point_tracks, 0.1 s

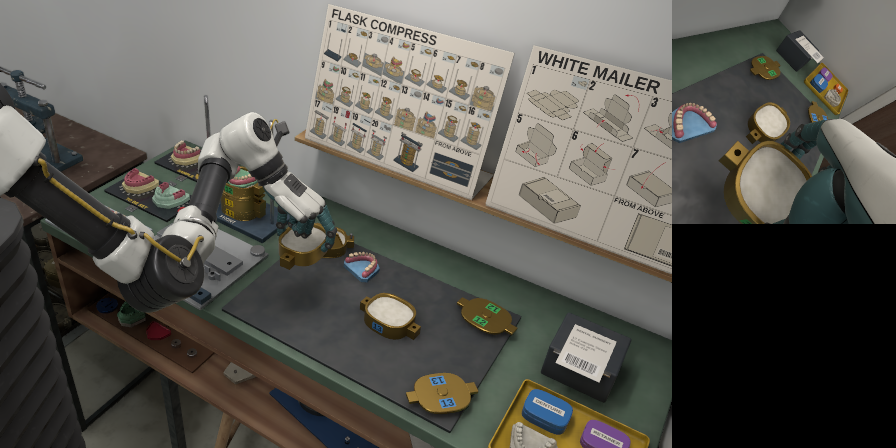R -61 24 1259, -5 81 59, 93 26 -27, 78, tips 15 1 125, 24 95 125, 6 93 125, -10 42 56, -22 42 51. Base. Camera 934, 5 -80 -59
0: (304.0, 182.5, 1.188)
1: (279.4, 229.0, 1.272)
2: (326.5, 242.5, 1.246)
3: (0.015, 0.001, 0.125)
4: (0.024, 0.095, 0.125)
5: (0.006, 0.093, 0.125)
6: (-0.010, 0.042, 0.056)
7: (-0.022, 0.042, 0.051)
base: (0.000, 0.000, 0.000)

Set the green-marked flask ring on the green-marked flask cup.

0: (284.2, 166.5, 1.218)
1: (263.0, 216.8, 1.292)
2: (305.2, 221.9, 1.286)
3: (0.019, 0.049, 0.117)
4: (0.022, 0.069, 0.124)
5: (0.006, 0.069, 0.121)
6: (-0.010, 0.043, 0.056)
7: (-0.021, 0.041, 0.051)
